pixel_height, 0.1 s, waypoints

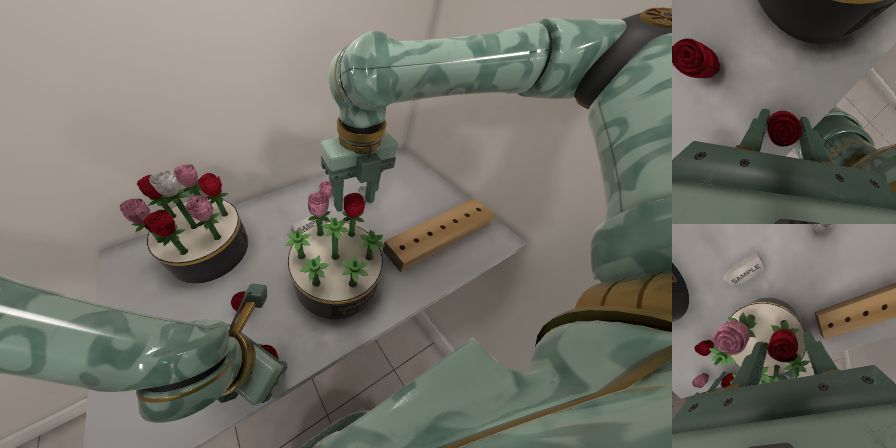R 34 322 339, -1 100 0, 93 1 36, 54. L -115 471 103, 14 96 23, 85 0 -52, 41. Base. Camera 508, 0 76 65, 100 0 0

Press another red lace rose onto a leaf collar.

R353184218500500501500 L266348081500501499497 B500500500
